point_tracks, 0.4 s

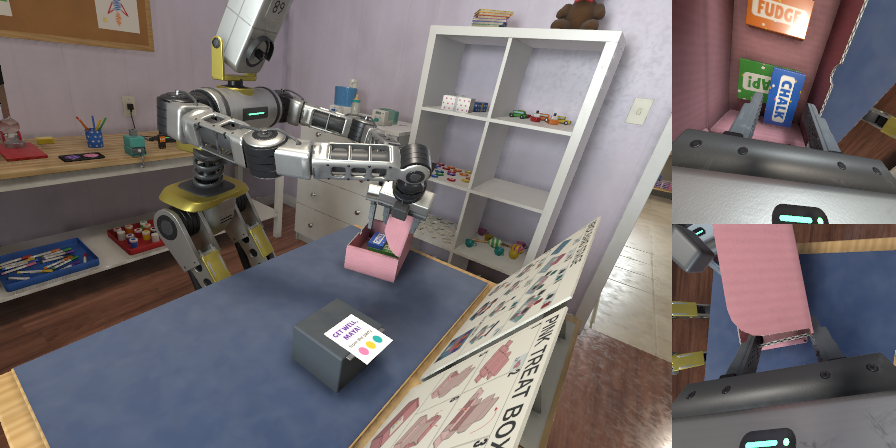R 155 -3 850, 2 54 84, 90 35 -25, 57. L 132 9 1030, -16 95 28, -92 -24 29, 53. Base. Camera 494, 11 -91 -41
0: (406.5, 191.4, 0.749)
1: (384.2, 216.4, 0.860)
2: (414.4, 227.6, 0.841)
10: (388.4, 185.9, 0.996)
11: (368.3, 223.0, 1.041)
12: (392.3, 229.0, 1.019)
base: (0.000, 0.000, 0.000)

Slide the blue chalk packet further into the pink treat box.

0: (406.4, 191.2, 0.749)
1: (384.7, 216.4, 0.860)
2: (413.8, 227.2, 0.841)
10: (386.1, 198.0, 1.011)
11: (366.5, 234.1, 1.056)
12: (390.1, 240.3, 1.034)
